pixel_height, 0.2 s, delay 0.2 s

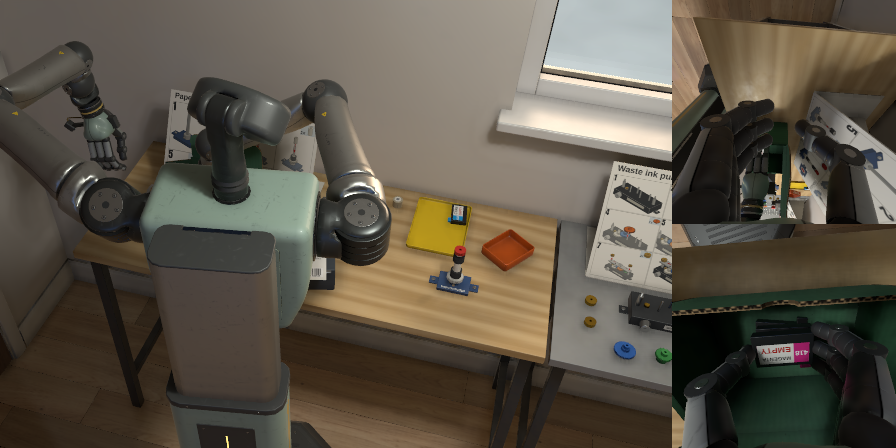R -263 1380 1378, -1 100 0, -97 -1 26, 62, tips 0 -41 144, 23 38 147, 0 39 146, -23 38 147. L -531 1245 1517, 25 96 -7, 27 0 96, 24, tips 0 22 145, 23 -20 146, 0 -20 146, -23 -20 146. Base. Camera 1430, 2 69 72, 100 -2 0

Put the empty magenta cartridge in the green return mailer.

R220236050500500500507t500495500i500505500m500505500r500505500 L117159185500500500501t500500500i500500500m500500500r500500500 B500500500
